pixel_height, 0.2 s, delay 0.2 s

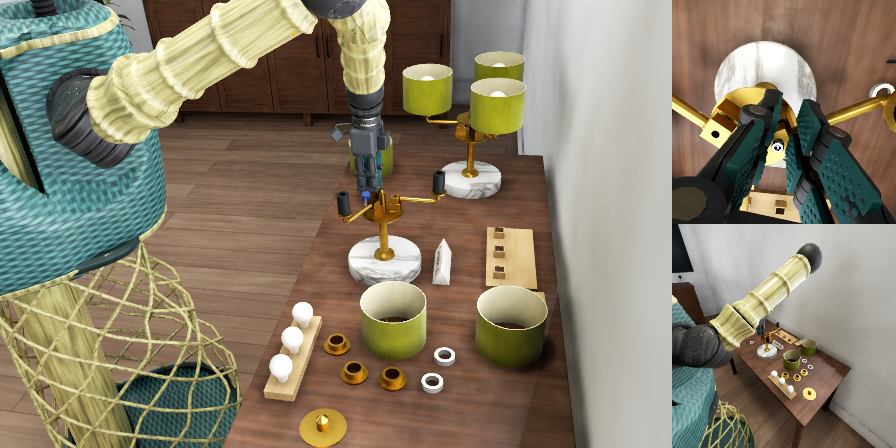R 27 715 1304, 0 100 0, 36 0 93, 16. Base. Camera 937, -4 53 84, 100 7 0

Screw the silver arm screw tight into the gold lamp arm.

R369184222501413501500 B500500500
